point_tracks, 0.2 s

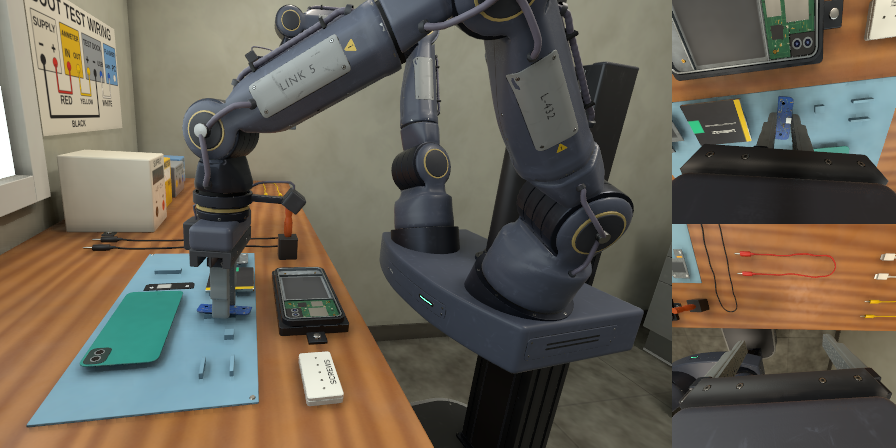R -123 -250 909, -7 96 27, -32 -28 90, 110. L -149 105 486, -8 96 27, 2 27 -96, 20. Camera 1085, 7 -96 -27
0: (287.1, 70.9, 0.876)
1: (291.0, 123.5, 0.850)
2: (280.6, 121.8, 0.967)
10: (222.6, 214.9, 0.453)
11: (218.9, 309.4, 0.466)
12: (227.3, 295.0, 0.505)

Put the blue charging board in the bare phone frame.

0: (287.3, 70.9, 0.876)
1: (291.1, 123.5, 0.850)
2: (280.6, 121.8, 0.967)
10: (224.7, 204.5, 0.453)
11: (220.9, 298.4, 0.469)
12: (229.4, 286.5, 0.503)
